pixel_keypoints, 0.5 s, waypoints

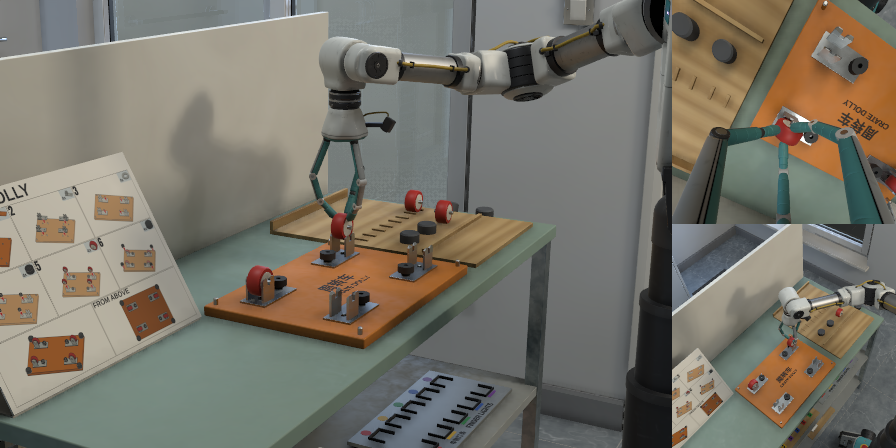R 16 -20 2031, 0 96 27, -48 24 -84, 20, tips 0 -13 197, 16 8 199, -16 8 198. Base. Camera 636, 0 -96 -27

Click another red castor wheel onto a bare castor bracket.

R508408503510498500504502506t500500500i489498496m511498497 B500500500
